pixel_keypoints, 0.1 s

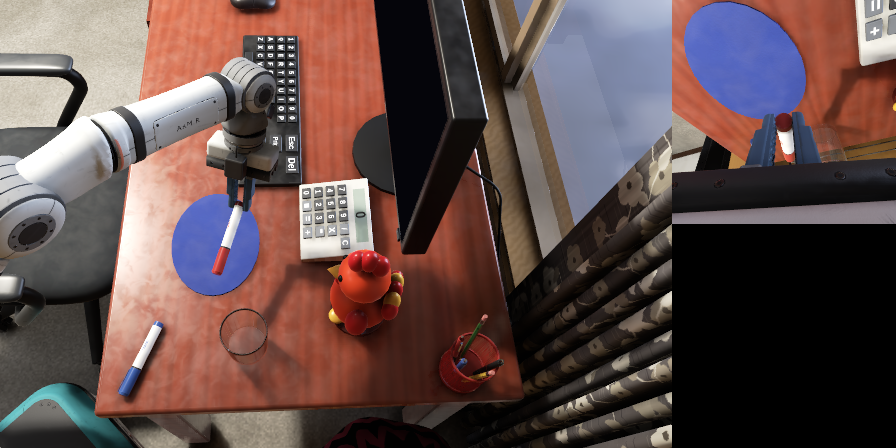R -171 -40 1004, -16 77 62, 96 26 -8, 15. Camera 1752, 6 -46 -89

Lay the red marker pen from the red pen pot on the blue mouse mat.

R391369551382456536396460538
